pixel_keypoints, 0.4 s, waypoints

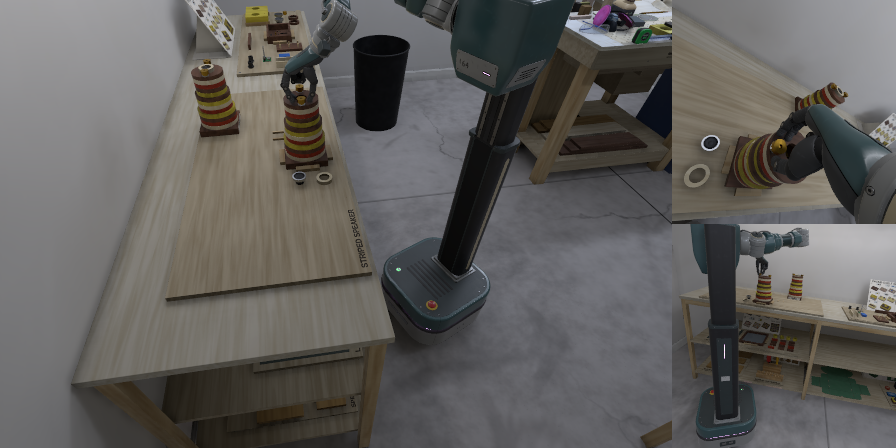R -97 -354 1034, 1 69 72, -99 -11 11, 32, tips 15 23 124, 24 70 126, 7 70 125, -10 40 66, -21 39 60. Base. Camera 1584, -1 -70 -71

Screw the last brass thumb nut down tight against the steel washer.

R461243502471306513457313490t500500500i500500500m500500500r500500500l500500499 B500499500
